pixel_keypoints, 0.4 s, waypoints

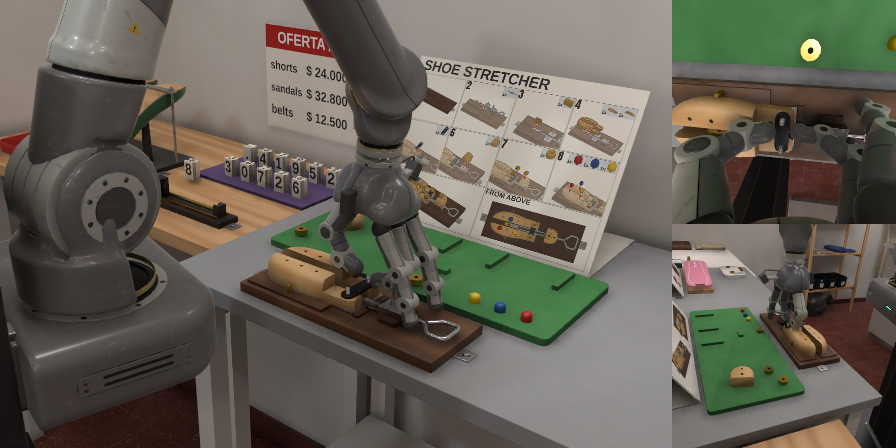R 43 76 1106, -6 89 46, 76 34 -55, 17, tips 0 -22 158, 30 95 176, 0 18 160, -30 97 175. Camera 547, 1 -92 -39

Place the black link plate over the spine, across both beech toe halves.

R537461500518569501541586499t500500501i500500500m500500500r500500499
